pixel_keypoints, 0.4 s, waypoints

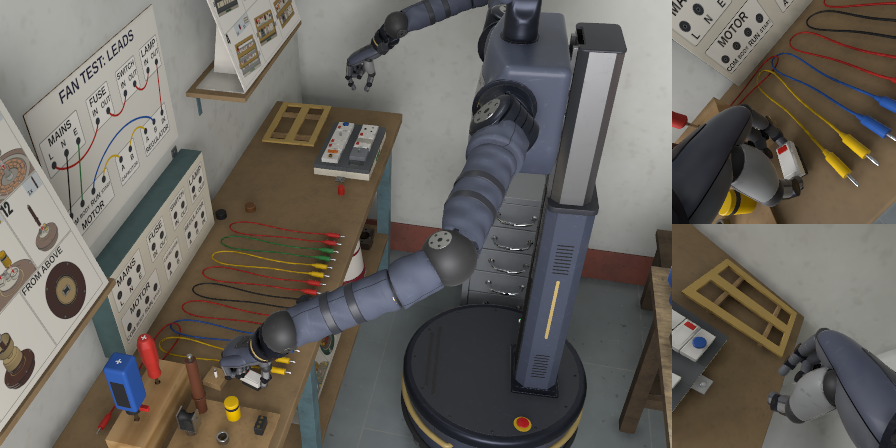R 71 -408 2159, 3 78 63, -97 -14 22, 12, tips 15 28 125, 15 66 125, 6 44 74, -10 40 66, -21 39 60. L -167 299 1430, 3 78 63, 86 29 -41, 25, tips 15 -18 124, 16 -72 125, 6 -43 71, -10 -40 63, -21 -39 57. Base. Camera 1947, -3 -78 -63

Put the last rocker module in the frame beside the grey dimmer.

R523238500t500500500i500500500m500500501r500500500l500500500 L413622501426690503413682499t501486498i501513498m500500495r500499495l500499497 B500500500
